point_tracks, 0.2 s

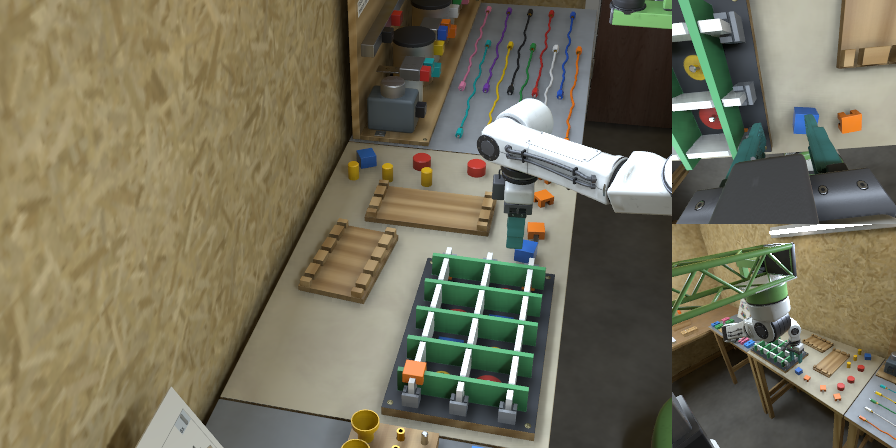R 326 15 1667, 4 81 58, 17 -58 80, 50. Base. Camera 1081, -4 -81 -59
0: (519.1, 176.0, 1.597)
1: (513.5, 242.8, 1.640)
2: (514.2, 220.2, 1.695)
base: (0.000, 0.000, 0.000)

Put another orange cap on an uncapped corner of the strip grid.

0: (530.2, 166.5, 1.637)
1: (525.0, 231.9, 1.680)
2: (525.0, 210.2, 1.735)
